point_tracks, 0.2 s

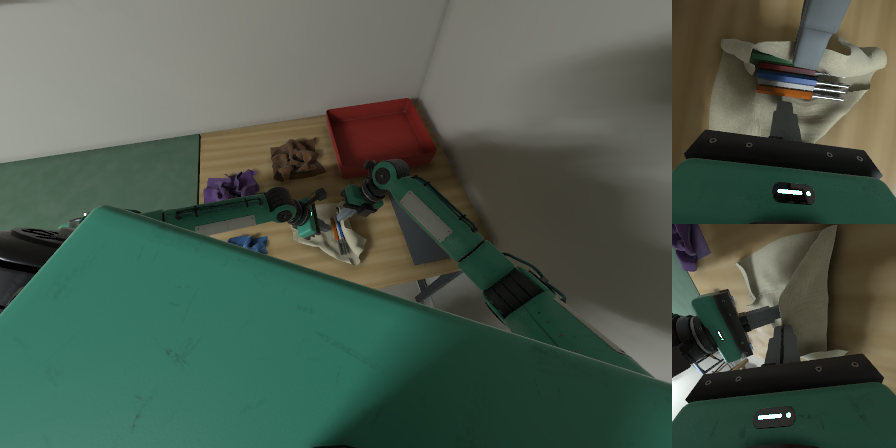R 18 -21 788, -56 48 67, 80 12 59, 2. L -34 12 842, 53 29 80, 20 87 -45, 0. Base. Head 18 62. Camera 780, 0 -47 -88
0: (367.0, 193.5, 0.708)
1: (338.2, 215.4, 0.782)
2: (343.9, 216.4, 0.794)
10: (300.7, 214.9, 0.746)
11: (325.0, 229.6, 0.837)
12: (323.9, 224.2, 0.846)
base: (0.000, 0.000, 0.000)
head: (0.315, 1.082)

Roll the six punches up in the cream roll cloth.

0: (367.1, 193.4, 0.708)
1: (338.4, 215.4, 0.782)
2: (343.9, 216.3, 0.794)
10: (300.0, 216.0, 0.750)
11: (324.3, 230.6, 0.841)
12: (323.1, 225.1, 0.850)
head: (0.313, 1.083)
